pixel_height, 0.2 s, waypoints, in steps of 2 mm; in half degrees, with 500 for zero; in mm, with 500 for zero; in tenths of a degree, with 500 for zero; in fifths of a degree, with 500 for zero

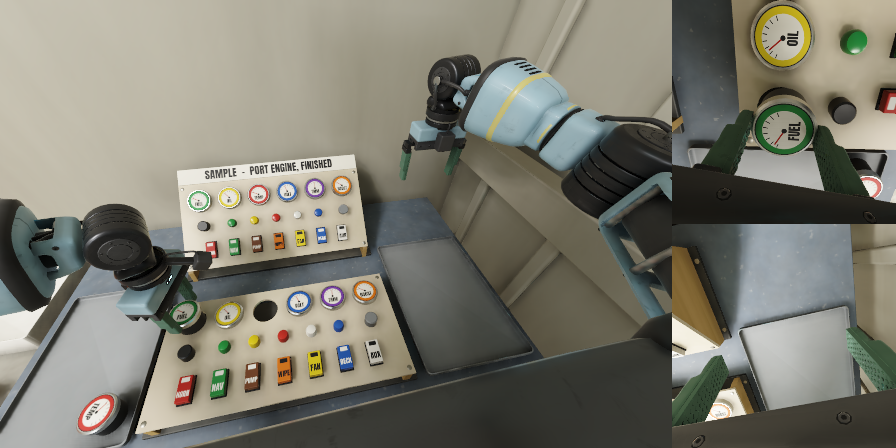R 224 337 540, 0 100 1, 98 0 18, 110. L -298 459 236, 1 100 -1, -1 -1 -100, 56. Base. Head -11 44. Camera 1428, 0 69 72, 100 0 0

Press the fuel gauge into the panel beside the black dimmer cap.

R425171545 L181310484500500500486 E500500
